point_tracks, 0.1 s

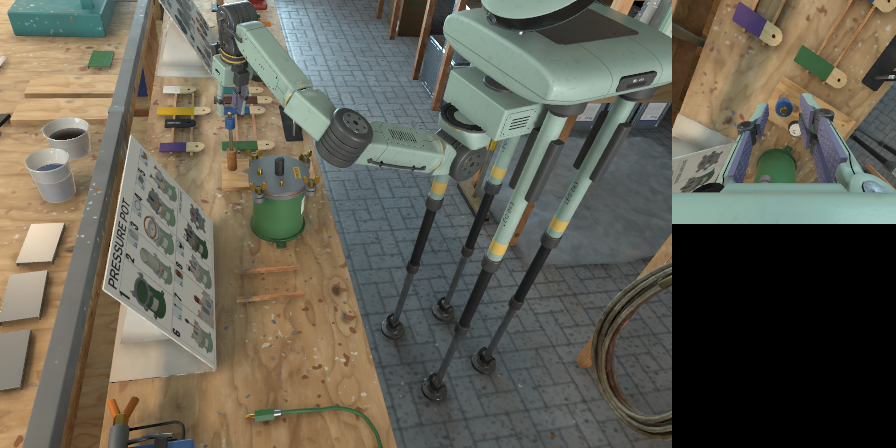R -273 -300 1280, -23 60 77, 75 -39 54, 39. Base. Camera 879, 10 -73 -67
0: (232.1, 66.7, 1.188)
1: (218.5, 109.2, 1.264)
2: (238.5, 102.9, 1.296)
base: (0.000, 0.000, 0.000)

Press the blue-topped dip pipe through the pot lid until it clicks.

0: (232.4, 75.7, 1.202)
1: (219.0, 117.2, 1.278)
2: (238.8, 110.9, 1.310)
